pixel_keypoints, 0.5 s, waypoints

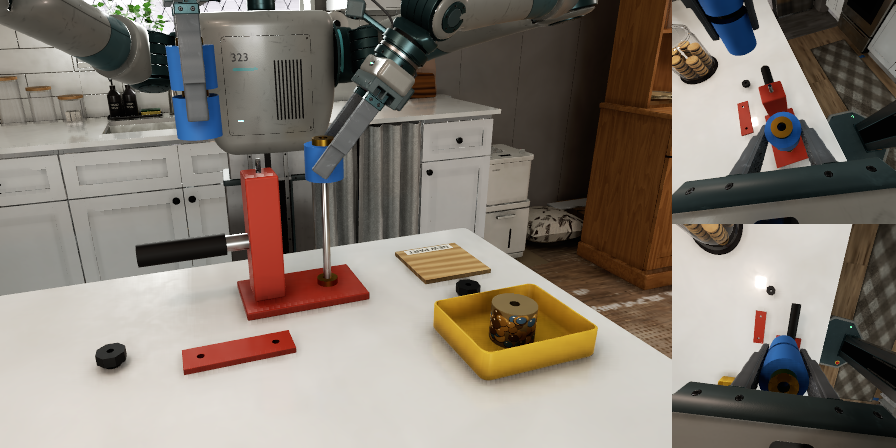R -174 -145 652, 2 94 35, -30 -33 89, 56. L -21 -89 755, -59 78 21, -13 -35 93, 54. Base. Camera 388, -2 -94 -35

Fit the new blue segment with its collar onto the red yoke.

R348167499362329507358318492 L535412549485495539489517555 B500500500
